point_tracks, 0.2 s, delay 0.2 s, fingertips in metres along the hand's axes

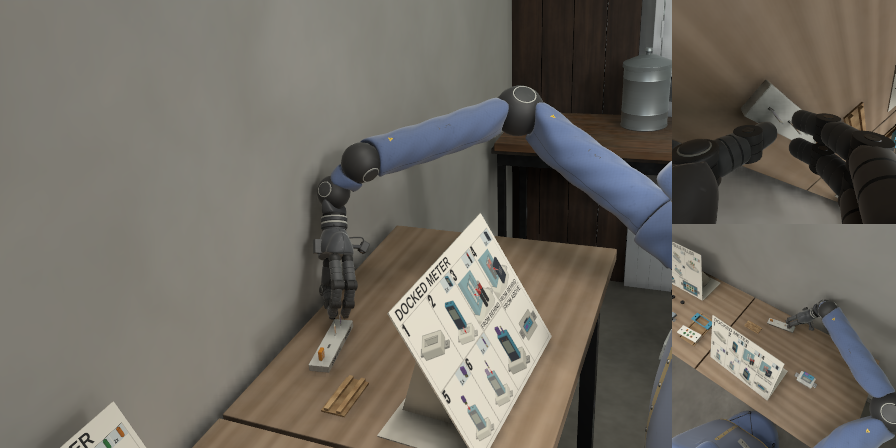R 0 186 1656, 2 98 -20, 36 -19 -91, 12, tips 0 -18 176, 15 17 178, -15 16 178. Base. Camera 894, -10 -91 -40
0: (333.8, 253.7, 1.680)
1: (332.3, 308.2, 1.671)
2: (337.6, 307.0, 1.641)
3 thumb: (0.000, -0.018, 0.176)
4 index: (0.015, 0.017, 0.178)
5 middle: (-0.015, 0.016, 0.178)
base: (0.000, 0.000, 0.000)

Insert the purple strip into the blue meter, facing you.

0: (334.4, 258.1, 1.684)
1: (332.9, 312.5, 1.675)
2: (338.2, 311.4, 1.646)
